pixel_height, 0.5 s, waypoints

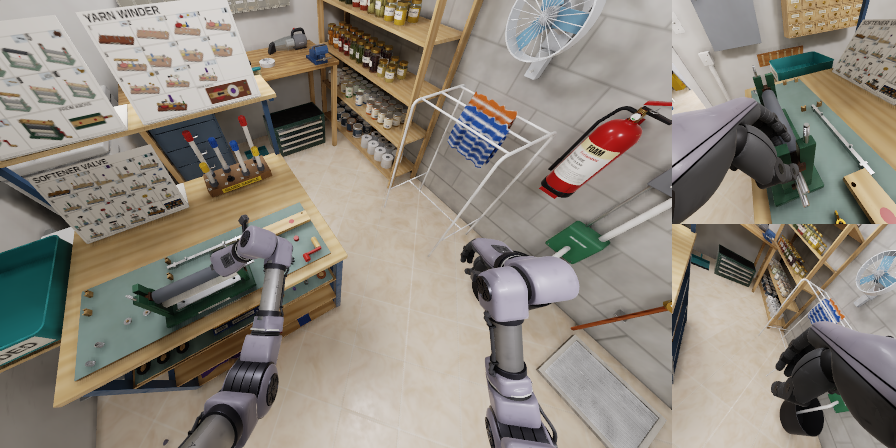R 357 560 257, 2 100 5, 14 -5 99, 16, tips 15 31 124, 22 63 125, 5 62 125, -11 40 66, -27 38 59. L -345 662 330, -23 88 40, 87 1 49, 33, tips 15 -23 124, 23 -71 125, 5 -70 125, -11 -40 62, -27 -39 55. Base. Head 0 55. Camera 852, 0 82 57, 100 0 0

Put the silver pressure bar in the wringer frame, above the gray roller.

R467264291t500500500i500500500m500501501r500500500l500500500 L222249248491531504488t500491499i500506499m500505499r500500503l500501503 B500500500
